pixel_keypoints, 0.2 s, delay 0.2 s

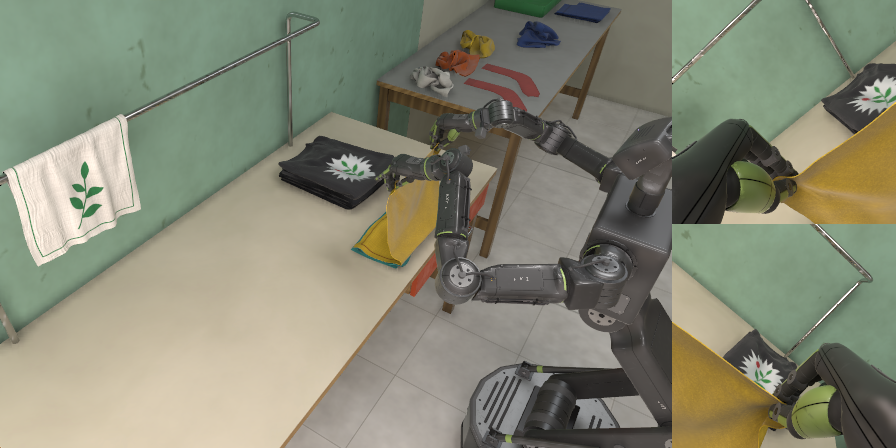R 305 -239 1710, -34 61 71, -82 -56 8, 0, tips 17 41 125, 22 52 126, 8 50 126, -13 47 122, -28 49 110. L 165 -110 1541, -31 57 76, 72 66 -21, 0, tips 14 -44 124, 21 -52 126, 5 -49 126, -12 -47 121, -28 -88 110. Base. Camera 1968, 3 -77 -63

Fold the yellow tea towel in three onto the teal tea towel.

R604346521590393519584388519t504538478i497475488m497488493r500500500l500500500 L563404524550451522545444522t506464479i497524489m500512493r500500500l500499500 B500500500
